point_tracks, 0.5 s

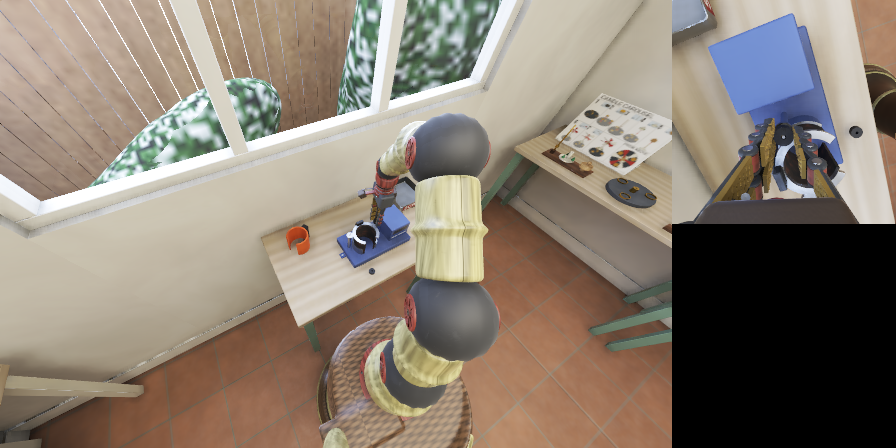R 170 -20 980, 0 59 81, 20 79 -58, 23. Camera 923, 0 -60 -80
0: (380.6, 198.7, 0.883)
1: (374.5, 214.2, 0.992)
2: (377.7, 222.4, 0.967)

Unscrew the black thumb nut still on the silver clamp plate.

0: (380.6, 198.7, 0.882)
1: (371.4, 217.6, 0.981)
2: (380.8, 218.8, 0.978)
